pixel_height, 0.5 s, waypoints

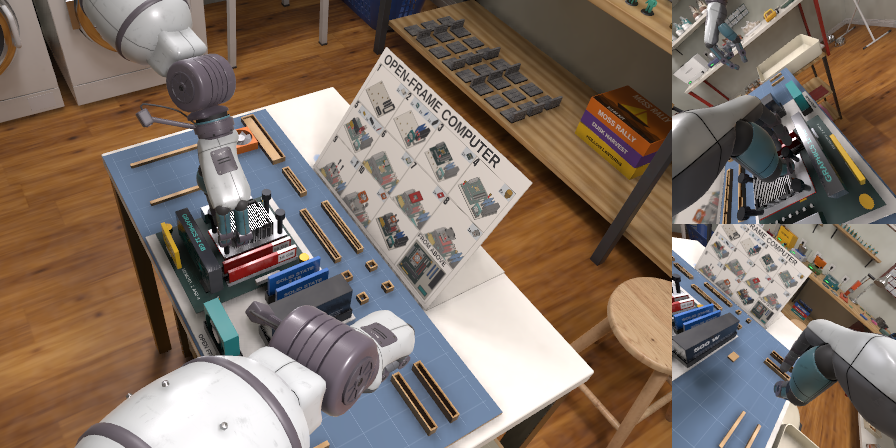R 99 743 385, 0 100 1, 73 -1 68, 8, tips 21 38 153, 23 79 155, 8 55 93. L -129 817 702, -1 100 2, -50 -2 87, 24, tips 21 -36 153, 34 -80 155, 9 -81 154. Camera 926, 6 75 66, 100 -8 0

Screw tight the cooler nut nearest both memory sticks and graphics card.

R365379182500500500499t500500500i499500500m500500500 L224227109499469498501t501501500m500500500
